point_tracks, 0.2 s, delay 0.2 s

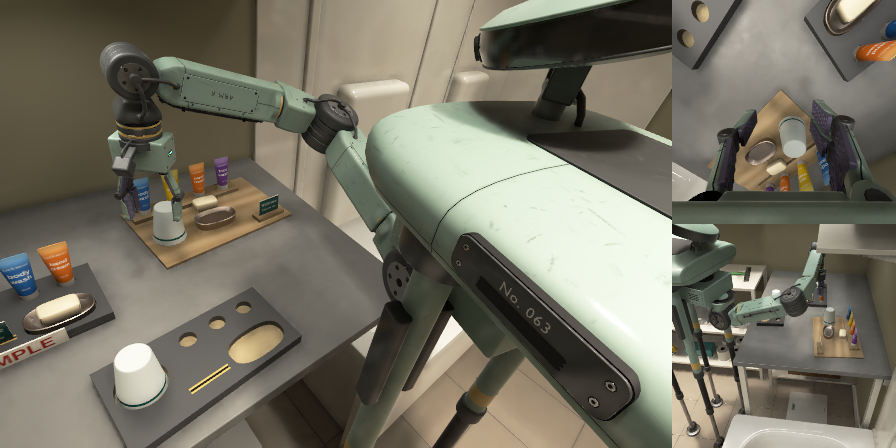R -336 -27 675, -14 80 58, -99 -11 -9, 69. Base. Camera 1408, 14 -80 -58
0: (143.0, 149.2, 0.605)
1: (178.3, 211.4, 0.679)
2: (128.7, 206.0, 0.671)
base: (0.000, 0.000, 0.000)

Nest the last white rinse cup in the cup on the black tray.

0: (152.3, 134.8, 0.679)
1: (183.1, 192.1, 0.754)
2: (138.6, 187.0, 0.745)
